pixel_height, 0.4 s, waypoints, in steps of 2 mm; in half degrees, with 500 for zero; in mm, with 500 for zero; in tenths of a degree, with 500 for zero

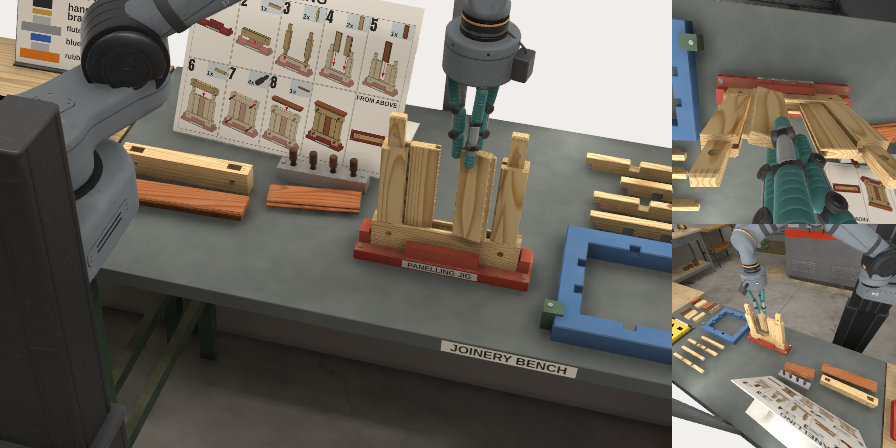R 213 880 1219, 0 100 -1, -84 -1 -55, 16. Base. Camera 1914, 2 64 77, 100 -3 0

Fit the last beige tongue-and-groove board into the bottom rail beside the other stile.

R469142517501477500484 B500500500
